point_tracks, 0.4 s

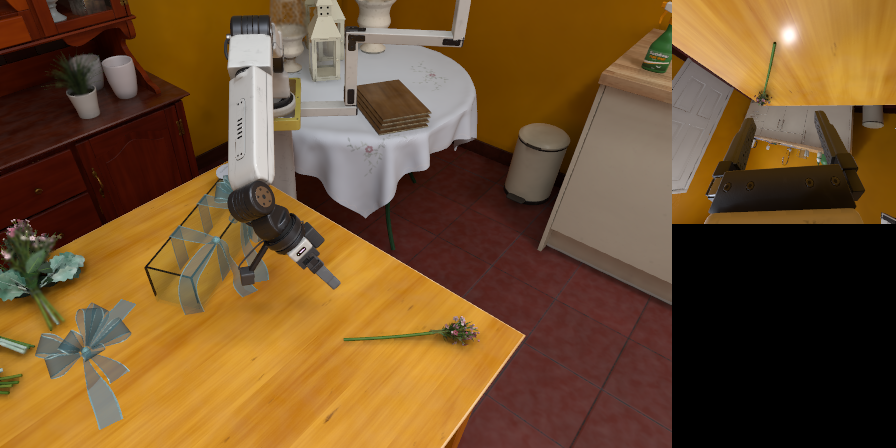R -21 85 846, 59 63 50, -38 -34 86, 68. Camera 761, 0 -76 -65
0: (279.1, 228.5, 0.785)
1: (332.7, 281.9, 0.808)
2: (314.8, 260.8, 0.884)

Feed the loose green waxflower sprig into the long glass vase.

0: (293.1, 267.7, 0.810)
1: (341.6, 322.3, 0.829)
2: (341.7, 285.3, 0.898)
